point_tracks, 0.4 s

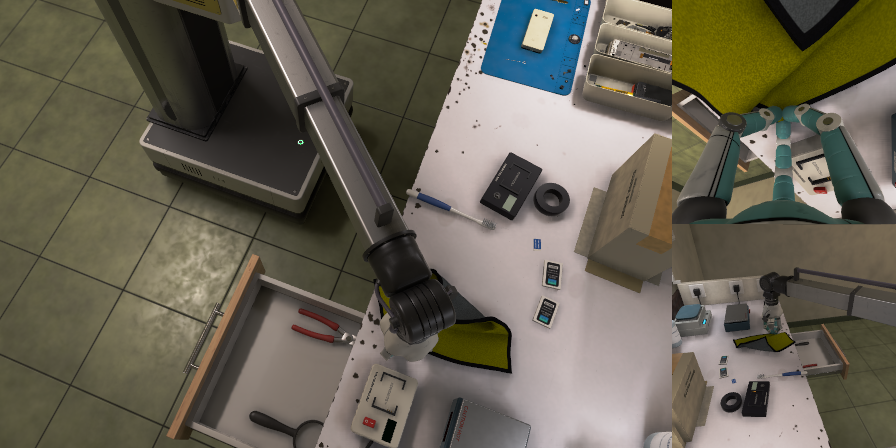R 118 211 957, 0 38 93, 19 91 -37, 4, tips 0 -11 146, 8 2 145, -9 4 148. Camera 1242, 0 -38 -93
0: (409.3, 327.9, 0.846)
1: (399.4, 334.5, 0.962)
2: (402.6, 347.6, 0.953)
3: (0.000, -0.011, 0.146)
4: (0.008, 0.002, 0.145)
5: (-0.009, 0.004, 0.148)

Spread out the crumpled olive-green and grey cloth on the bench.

0: (411.7, 326.5, 0.847)
1: (397.8, 327.1, 0.967)
2: (404.5, 354.6, 0.948)
3: (0.000, 0.013, 0.130)
4: (-0.022, -0.013, 0.119)
5: (0.026, -0.015, 0.117)
